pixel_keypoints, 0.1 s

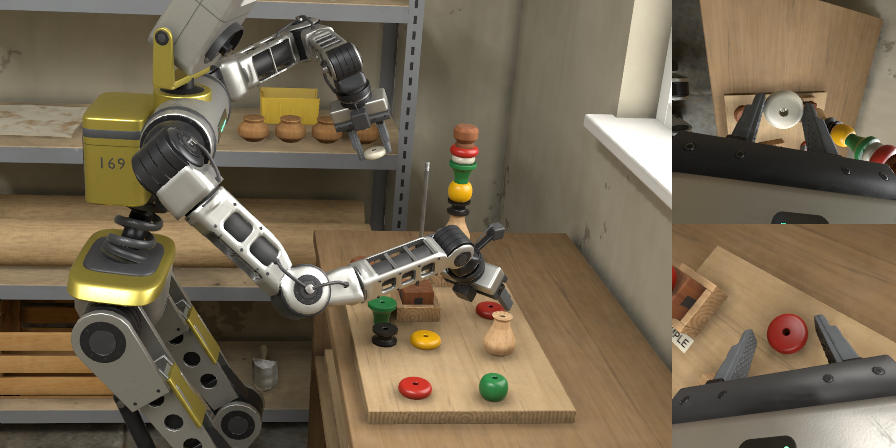R 289 137 1987, 42 47 78, 77 28 -58, 70. L 77 -150 2126, 30 77 56, 95 -24 -19, 44. Base. Camera 921, 5 -93 -37

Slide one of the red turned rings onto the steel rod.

R632572504 L520314500550383500523393500 B500500500
